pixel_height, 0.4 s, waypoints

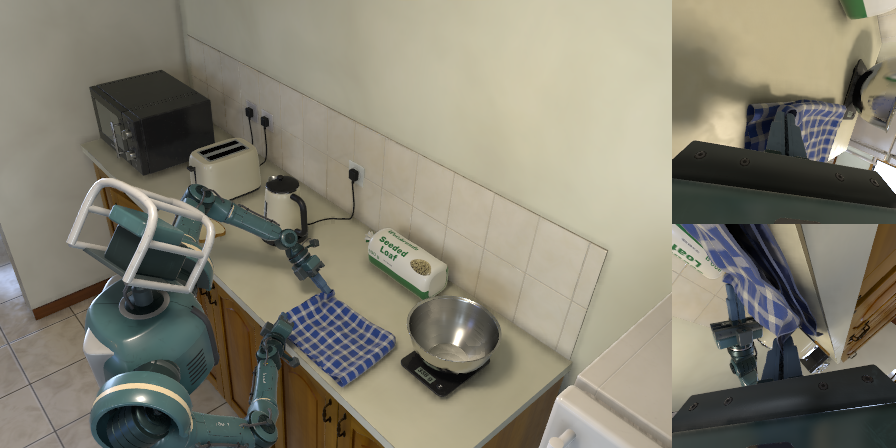R -137 1273 1334, 11 18 98, -54 83 -9, 2. L -7 1265 1454, 61 73 -29, 49 -64 -58, 2. Camera 1321, 1 57 82, 100 -2 0

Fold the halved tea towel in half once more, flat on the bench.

R281320032499497496498 L324292039497500499499
